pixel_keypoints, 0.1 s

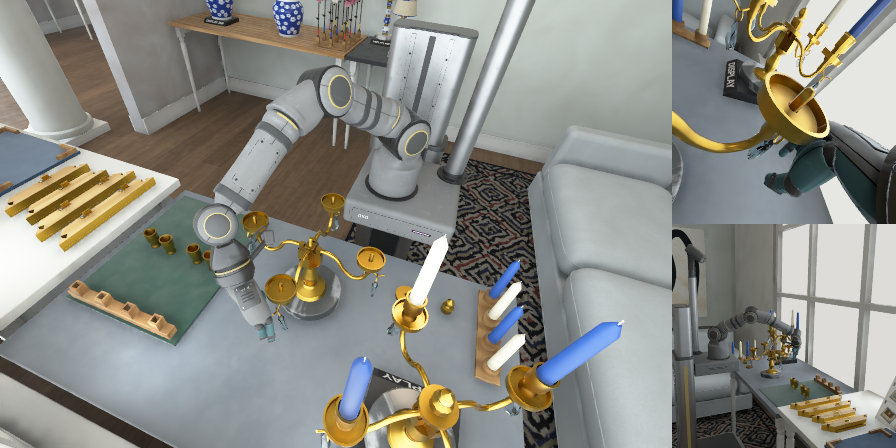R -129 192 584, 3 68 73, 45 64 -61, 16, tips 12 21 104, 13 61 106, 5 37 57. Base. Camera 656, 7 -71 -70

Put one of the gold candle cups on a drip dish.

R405605481418640489425671478t500492500i500505500m500500503 B500500500
